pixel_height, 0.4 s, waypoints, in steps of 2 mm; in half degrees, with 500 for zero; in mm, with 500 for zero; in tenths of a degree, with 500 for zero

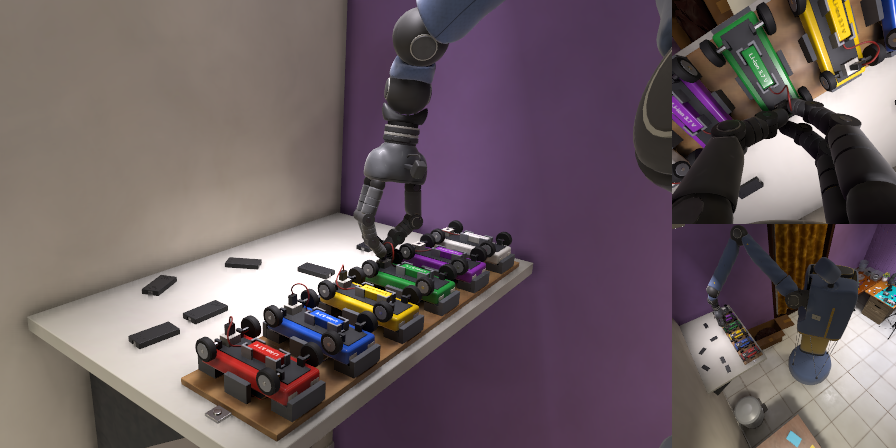R 97 341 951, -10 99 -13, -94 -14 -30, 0, tips 0 -6 174, 15 14 179, -15 3 175. Base. Camera 1231, 1 31 95, 100 -3 0

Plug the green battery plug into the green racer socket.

R385244443500500500500t500500501i500492497m500503501 B500500500
